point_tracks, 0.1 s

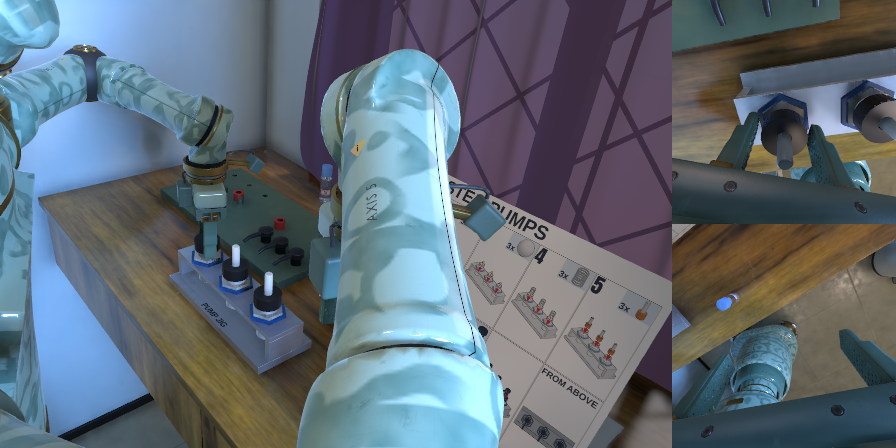R 19 110 478, -8 86 50, 39 49 -78, 110. L -218 31 956, -9 87 48, 32 49 -81, 50. Base. Camera 614, 8 -86 -50
0: (374.0, 231.3, 0.418)
1: (328.4, 306.2, 0.529)
2: (393.2, 409.7, 0.427)
10: (205.2, 176.8, 0.898)
11: (209.6, 252.0, 0.928)
12: (203.8, 230.9, 0.985)
base: (0.000, 0.000, 0.000)

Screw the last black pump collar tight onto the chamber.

0: (374.0, 231.2, 0.418)
1: (328.4, 306.1, 0.529)
2: (393.2, 409.5, 0.427)
10: (204.3, 177.0, 0.899)
11: (219.2, 249.7, 0.937)
12: (193.9, 233.4, 0.976)
